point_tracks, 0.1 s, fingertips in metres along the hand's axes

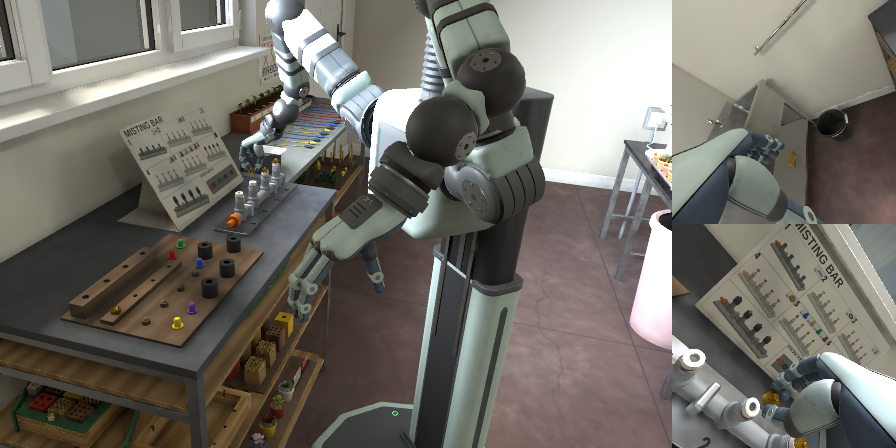R -237 -160 1519, -6 89 44, -91 -23 33, 13, tips 14 27 104, 20 54 105, 5 52 104, -8 36 47. L 4 76 580, -5 90 43, 91 -14 40, 81, tips 13 10 103, 18 -89 104, 3 -89 105, -11 -90 102. Base. Camera 662, 5 -90 -43
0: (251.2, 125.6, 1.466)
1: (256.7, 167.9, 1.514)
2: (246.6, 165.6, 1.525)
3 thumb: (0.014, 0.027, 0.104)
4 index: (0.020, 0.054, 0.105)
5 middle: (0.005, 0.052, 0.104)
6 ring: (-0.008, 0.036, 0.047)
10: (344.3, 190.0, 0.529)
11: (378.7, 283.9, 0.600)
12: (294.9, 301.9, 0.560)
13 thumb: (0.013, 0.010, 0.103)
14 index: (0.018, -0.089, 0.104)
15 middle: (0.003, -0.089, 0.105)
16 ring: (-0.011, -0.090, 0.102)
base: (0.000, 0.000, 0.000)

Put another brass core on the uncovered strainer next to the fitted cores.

0: (251.3, 125.6, 1.466)
1: (254.6, 167.4, 1.516)
2: (248.5, 166.1, 1.522)
3 thumb: (0.015, 0.037, 0.101)
4 index: (0.019, 0.047, 0.103)
5 middle: (0.005, 0.050, 0.103)
6 ring: (-0.008, 0.035, 0.048)
10: (344.4, 190.1, 0.528)
11: (378.7, 284.0, 0.600)
12: (294.8, 302.0, 0.560)
